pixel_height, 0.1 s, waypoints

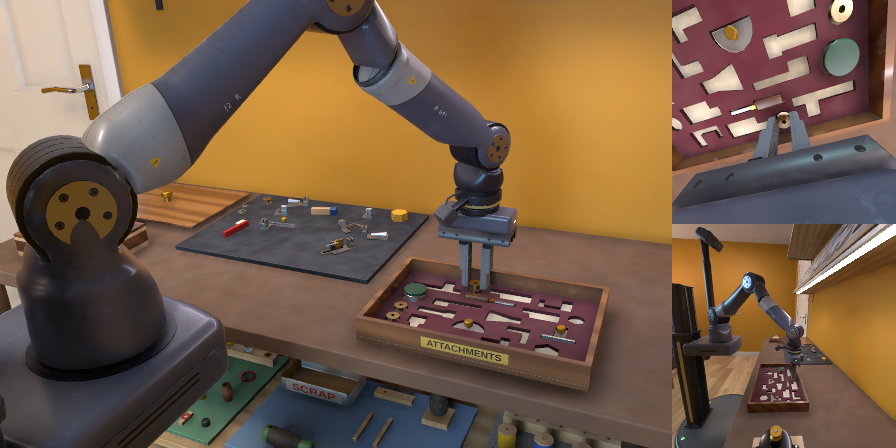R 197 483 915, 0 100 0, -89 0 46, 19. Base. Camera 515, -2 38 92, 100 6 0

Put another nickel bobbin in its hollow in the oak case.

R475282026501501500493 B500500500
